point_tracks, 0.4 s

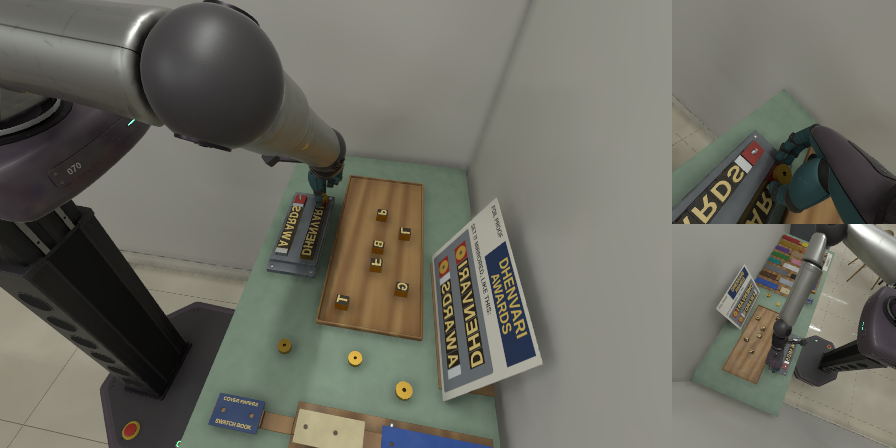R -39 -68 827, -2 70 72, 0 -72 70, 30, tips 16 25 124, 24 70 126, 6 70 125, -10 41 66, -21 39 60. Base. Camera 610, 1 -68 -73
0: (317.6, 152.6, 0.741)
1: (318.3, 201.8, 0.809)
2: (318.9, 188.1, 0.844)
3: (0.016, 0.025, 0.124)
4: (0.024, 0.070, 0.126)
5: (0.006, 0.070, 0.125)
6: (-0.010, 0.041, 0.066)
7: (-0.021, 0.039, 0.060)
base: (0.000, 0.000, 0.000)

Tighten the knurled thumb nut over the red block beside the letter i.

0: (320.7, 152.8, 0.737)
1: (324.7, 199.0, 0.814)
2: (318.2, 189.9, 0.836)
3: (0.015, 0.028, 0.124)
4: (0.024, 0.061, 0.125)
5: (0.006, 0.061, 0.125)
7: (-0.021, 0.039, 0.059)
